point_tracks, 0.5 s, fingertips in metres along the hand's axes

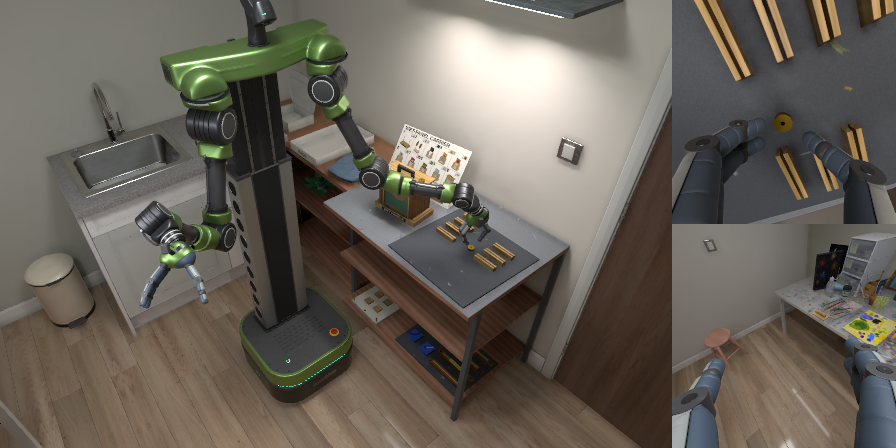R -406 191 1190, 5 93 -36, -100 5 0, 126, tips 0 -75 146, 12 74 147, -12 74 147. L 552 61 1906, 4 78 63, 99 -11 7, 39, tips 0 29 145, 12 -27 147, -12 -27 146. Base. Camera 1331, -4 -78 -63
0: (177.0, 253.4, 1.233)
1: (202.7, 297.4, 1.191)
2: (144.6, 300.4, 1.190)
3 thumb: (0.000, -0.075, 0.146)
4 index: (0.012, 0.074, 0.147)
5 middle: (-0.012, 0.074, 0.147)
10: (476.5, 214.7, 1.830)
11: (479.2, 237.4, 1.908)
12: (464.9, 239.0, 1.904)
13 thumb: (0.000, 0.029, 0.145)
14 index: (0.012, -0.027, 0.147)
15 middle: (-0.012, -0.027, 0.146)
base: (0.000, 0.000, 0.000)

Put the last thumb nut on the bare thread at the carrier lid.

0: (177.0, 253.3, 1.234)
1: (202.7, 297.4, 1.191)
2: (144.6, 300.4, 1.190)
10: (475.3, 221.2, 1.849)
11: (478.0, 243.4, 1.927)
12: (463.9, 245.0, 1.923)
13 thumb: (0.000, 0.028, 0.145)
15 middle: (-0.012, -0.028, 0.146)
